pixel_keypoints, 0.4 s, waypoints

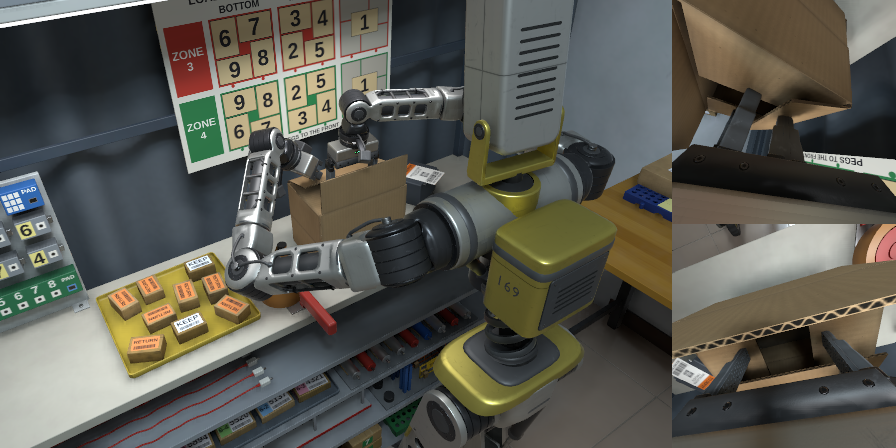R 37 -98 1319, -2 76 65, -88 30 -37, 101. L -47 -120 1310, 46 23 86, -78 -35 52, 0. Base. Camera 890, -3 -81 -59

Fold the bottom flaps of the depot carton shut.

R516376502535429502493449502 L454411508476433508483436508 B500500500
